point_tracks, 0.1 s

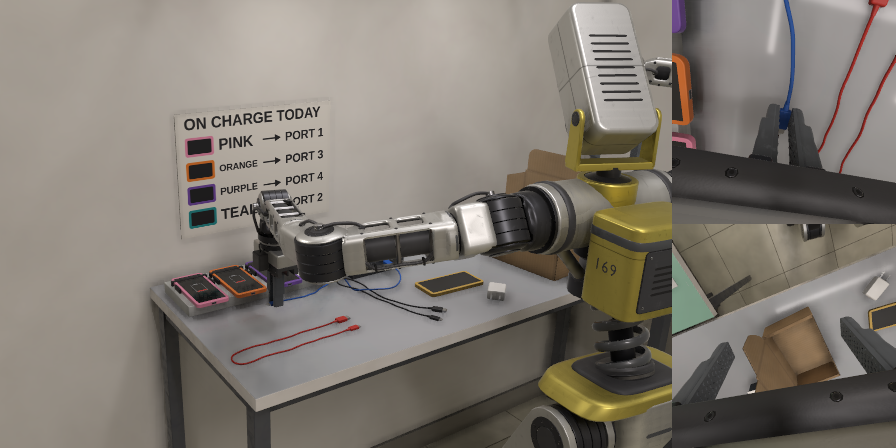R 628 -141 1571, -2 94 33, -91 12 -40, 110. L -127 158 1469, -2 94 34, 53 30 -80, 11. Base. Camera 1518, 2 -94 -33
0: (621.7, 107.2, 1.531)
1: (634.7, 157.8, 1.597)
2: (591.5, 162.9, 1.545)
10: (274.1, 245.0, 1.429)
11: (278.4, 300.7, 1.457)
12: (271.6, 295.1, 1.482)
base: (0.000, 0.000, 0.000)

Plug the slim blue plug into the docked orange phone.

10: (273.5, 235.9, 1.427)
11: (274.9, 291.3, 1.458)
12: (273.0, 287.4, 1.476)
